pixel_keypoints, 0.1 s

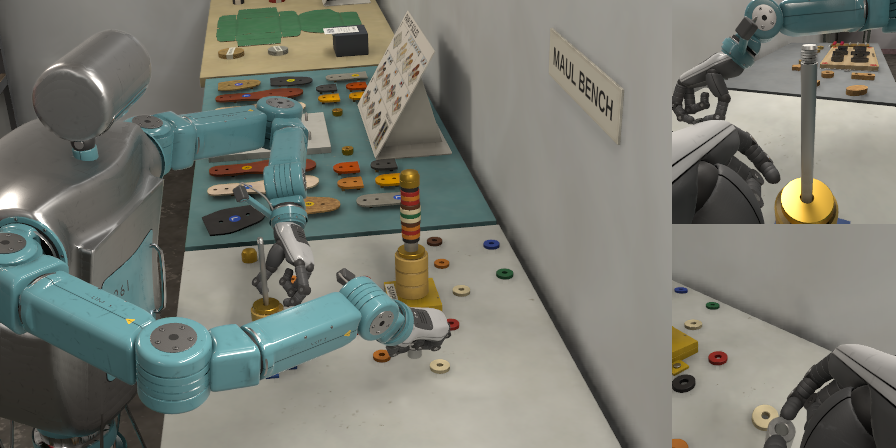R 123 197 1524, -8 58 81, 96 -18 22, 9, tips 18 30 107, 18 62 108, 6 45 63. L -104 130 1612, -40 92 -4, -69 -27 68, 30, tips 15 -16 107, 16 -77 108, 6 -45 63. Base. Camera 902, -5 -90 -43

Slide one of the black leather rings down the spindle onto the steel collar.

R565602498549663499561659498t501508496i502490495m500500500 L477506517437593521456610518t500501501i499498500m500501506
